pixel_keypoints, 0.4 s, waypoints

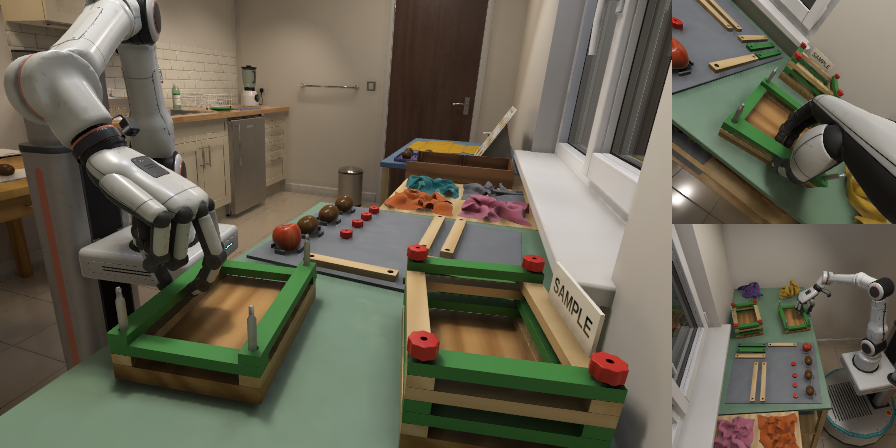R -225 79 599, -3 95 31, 98 8 -17, 28, tips 21 42 176, 33 92 178, 10 92 177, -15 61 79, -31 59 72. Base. Camera 347, 4 -95 -32

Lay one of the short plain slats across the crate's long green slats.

R336449495328567496362572495t500499500i500500500m499500500r501497511l501497510 B500500500
